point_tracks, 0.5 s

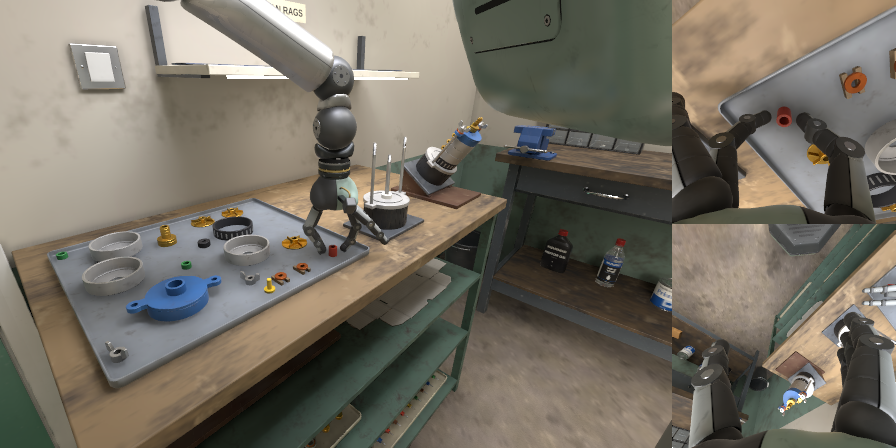R 394 -257 551, -2 92 40, -100 -1 -2, 126, tips 0 -75 145, 23 74 147, 0 74 147, -23 74 147. L -6 43 685, -2 92 40, -97 8 -23, 28, tips 0 24 145, 23 -102 129, 0 -22 147, -23 -102 129. Base. Camera 343, 2 -92 -40
0: (598.6, -21.4, 0.503)
1: (617.9, 67.6, 0.553)
2: (530.4, 65.9, 0.550)
3: (0.000, -0.075, 0.145)
4: (0.023, 0.074, 0.147)
5: (0.000, 0.074, 0.147)
6: (-0.023, 0.074, 0.147)
10: (333.0, 187.8, 0.638)
11: (320.6, 245.3, 0.679)
12: (343.6, 242.9, 0.691)
13: (0.000, 0.024, 0.145)
14: (0.023, -0.102, 0.129)
15: (0.000, -0.022, 0.147)
16: (-0.023, -0.102, 0.129)
base: (0.000, 0.000, 0.000)

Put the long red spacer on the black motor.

0: (598.4, -21.4, 0.503)
1: (617.8, 67.6, 0.553)
2: (530.3, 65.9, 0.550)
10: (333.1, 189.0, 0.639)
11: (324.8, 245.9, 0.683)
12: (339.5, 244.4, 0.690)
13: (0.000, 0.015, 0.145)
14: (0.023, -0.103, 0.129)
15: (0.000, -0.013, 0.147)
16: (-0.023, -0.103, 0.129)
